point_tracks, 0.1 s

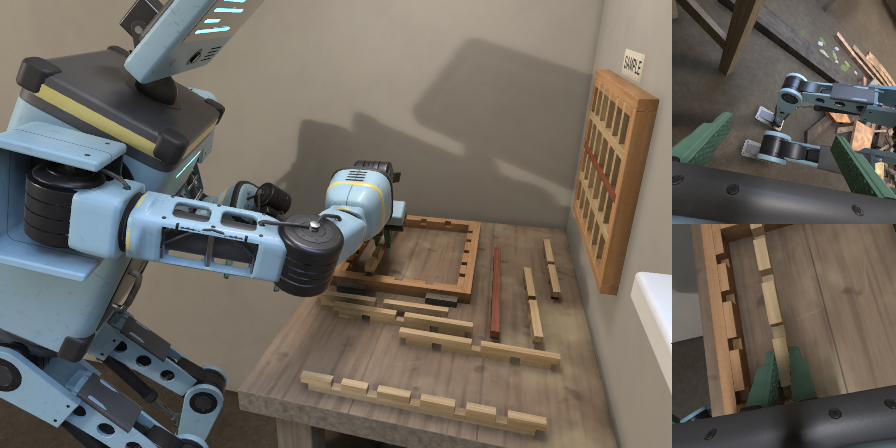R 107 40 1154, 17 62 76, 95 10 -29, 13. L -196 131 1190, -19 92 -35, -92 -29 -27, 110. Camera 1300, -2 -92 -38
0: (376.5, 206.2, 1.062)
1: (375.0, 239.6, 1.159)
2: (389.3, 241.2, 1.149)
10: (263.6, 231.7, 1.232)
11: (224.6, 271.7, 1.173)
12: (277.9, 285.9, 1.208)

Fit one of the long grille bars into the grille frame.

0: (376.5, 208.0, 1.064)
1: (377.8, 241.5, 1.159)
2: (386.5, 242.5, 1.153)
10: (263.7, 231.7, 1.232)
11: (224.7, 271.7, 1.173)
12: (278.0, 285.9, 1.208)
